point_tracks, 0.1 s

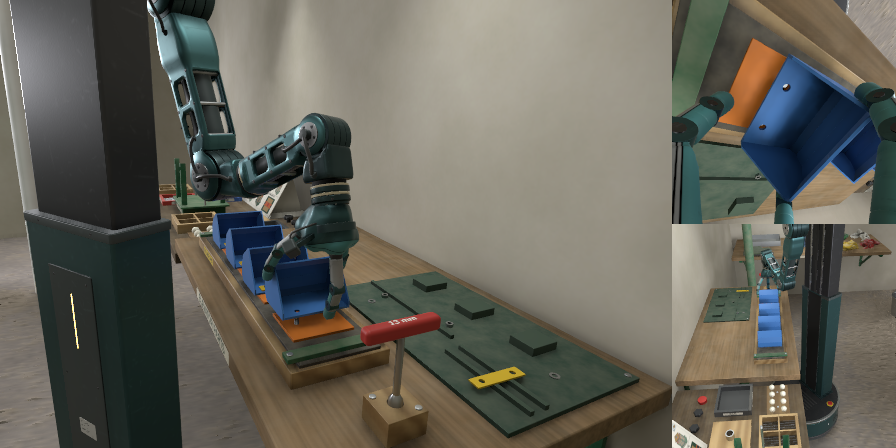R -35 99 722, -20 81 55, -42 -58 70, 129, tips 0 -61 157, 68 40 154, -68 39 154. Base. Camera 1242, 4 -97 -26
0: (327.7, 223.7, 0.656)
1: (332.3, 313.9, 0.669)
2: (298.2, 253.7, 0.774)
3: (0.000, -0.061, 0.157)
4: (0.068, 0.040, 0.154)
5: (-0.068, 0.039, 0.154)
base: (0.000, 0.000, 0.000)

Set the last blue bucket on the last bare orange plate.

0: (327.5, 227.9, 0.659)
1: (330.1, 314.2, 0.677)
2: (299.6, 260.0, 0.772)
4: (0.046, 0.027, 0.158)
5: (-0.046, 0.026, 0.159)
